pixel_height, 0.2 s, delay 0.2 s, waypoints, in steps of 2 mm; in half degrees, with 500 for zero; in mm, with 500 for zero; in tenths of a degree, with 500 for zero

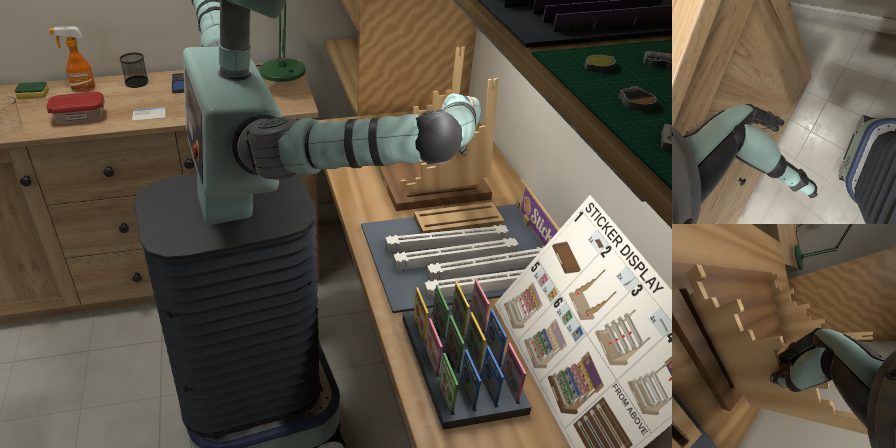R 296 841 1357, 45 88 15, -33 1 94, 2, tips 12 32 104, 18 48 106, 3 46 105. L -324 1093 1699, -6 82 -57, -9 -57 -81, 81, tips 13 10 103, 18 -89 104, 3 -90 105. Base. Camera 1844, 0 62 79, 100 1 0

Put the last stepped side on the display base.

R459152497499498502498t499506499i500499500m500496498 L232162376 B500500500
